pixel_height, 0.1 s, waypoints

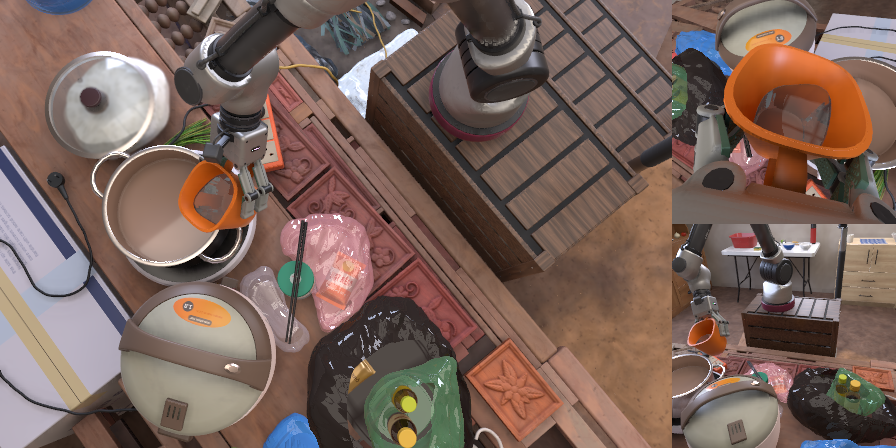R -183 1045 227, -18 77 -61, -72 32 62, 91. Camera 1308, -1 99 16, 100 1 0

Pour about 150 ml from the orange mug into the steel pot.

R223185262502508490491
